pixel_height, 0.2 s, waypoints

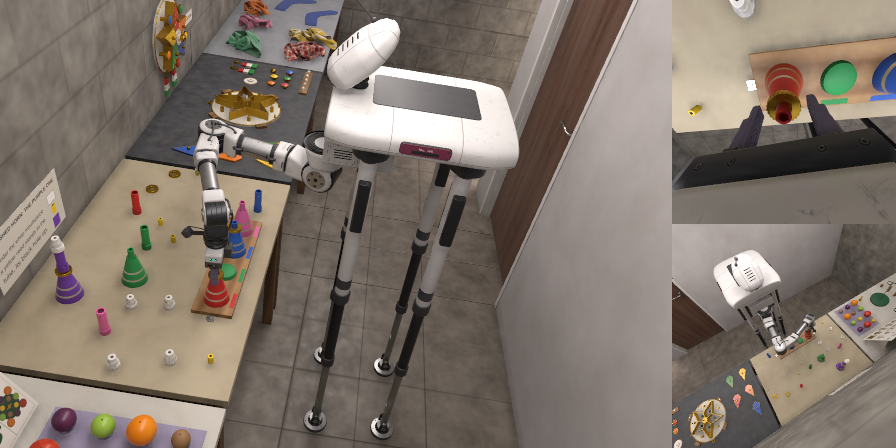R -207 1177 1151, 0 100 0, -3 0 100, 61. Base. Camera 1301, 8 63 77, 99 -12 0

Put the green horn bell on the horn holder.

R215266147 B500500500
